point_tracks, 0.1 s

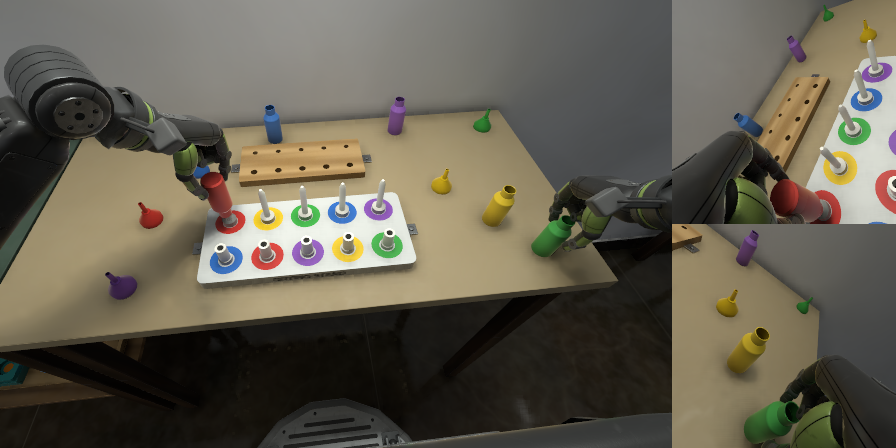R 364 9 521, 0 59 81, 0 -81 59, 24, tips 15 19 125, 15 74 126, 6 44 74, -10 41 66, -21 39 60. L -192 -66 508, 1 63 78, -48 69 -55, 19, tips 14 -22 124, 15 -67 126, 6 -45 62, -10 -43 56, -22 -42 50. Base. Camera 485, 0 -60 -80
0: (613.0, 175.6, 0.424)
1: (566.8, 239.9, 0.508)
2: (555.6, 217.5, 0.534)
3: (0.015, 0.019, 0.125)
4: (0.015, 0.074, 0.126)
5: (0.006, 0.044, 0.074)
6: (-0.010, 0.041, 0.066)
7: (-0.021, 0.039, 0.060)
10: (184.5, 112.8, 0.414)
11: (204.3, 188.9, 0.497)
12: (221.3, 173.6, 0.518)
13: (0.014, -0.022, 0.124)
14: (0.015, -0.067, 0.126)
15: (0.006, -0.045, 0.062)
16: (-0.010, -0.043, 0.056)
17: (-0.022, -0.042, 0.050)
base: (0.000, 0.000, 0.000)

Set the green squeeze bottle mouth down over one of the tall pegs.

0: (611.1, 177.9, 0.427)
1: (564.5, 239.8, 0.513)
2: (555.1, 220.6, 0.535)
3: (0.015, 0.023, 0.125)
4: (0.015, 0.067, 0.126)
6: (-0.010, 0.041, 0.065)
10: (188.4, 121.6, 0.424)
11: (210.4, 191.7, 0.511)
12: (220.7, 182.2, 0.524)
13: (0.015, -0.034, 0.122)
14: (0.016, -0.055, 0.123)
